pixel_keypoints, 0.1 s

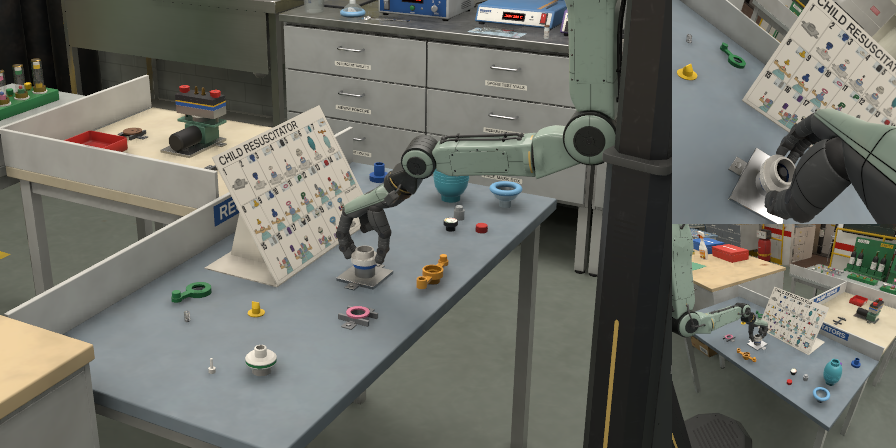R 61 61 2260, 1 92 38, -83 -20 52, 50, tips 19 21 148, 31 90 150, 8 90 150, -13 52 67. Base. Camera 994, -2 -92 -39

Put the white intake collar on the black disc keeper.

R527463500538548500518537500t502518497i498490498m500493498r500500500 B500500500
